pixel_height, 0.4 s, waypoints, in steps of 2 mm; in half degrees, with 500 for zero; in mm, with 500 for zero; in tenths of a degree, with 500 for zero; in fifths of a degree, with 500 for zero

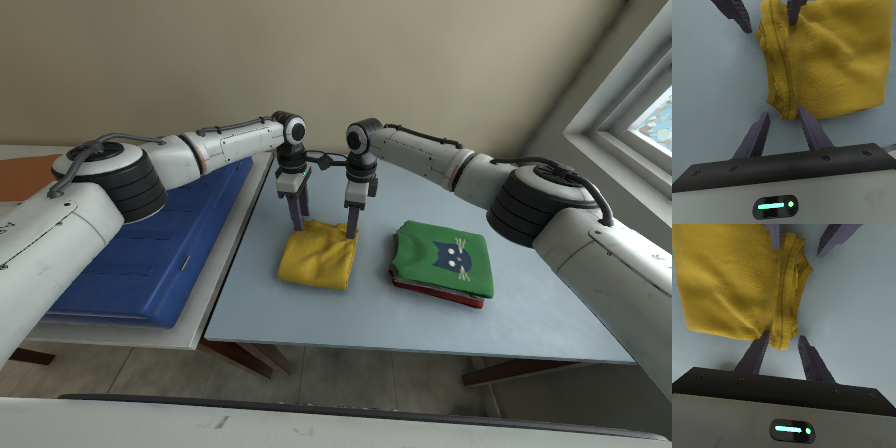R 46 489 403, -5 99 -9, 18 10 98, 54. L -99 490 431, 1 99 -12, -19 -12 -98, 54. Base. Head 3 50. Camera 1315, 0 76 64, 100 0 0

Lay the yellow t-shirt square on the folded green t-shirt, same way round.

R351228408 L301220408500500500500 B500500500 E500499
